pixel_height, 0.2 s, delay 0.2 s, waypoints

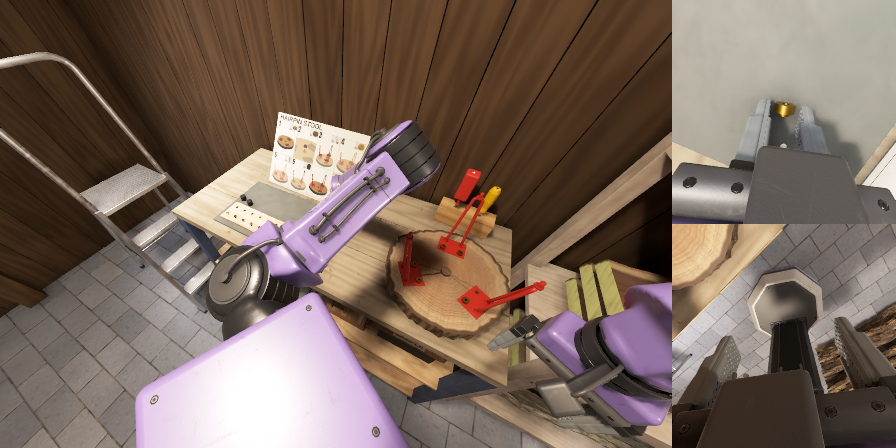R 283 388 47, 0 100 0, 53 0 -85, 94. L -39 638 540, -29 95 5, 17 0 99, 27. Base. Head 58 49. Camera 665, 0 75 66, 100 0 0

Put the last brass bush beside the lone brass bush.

R531375277 L324226030497500482500 B500500501
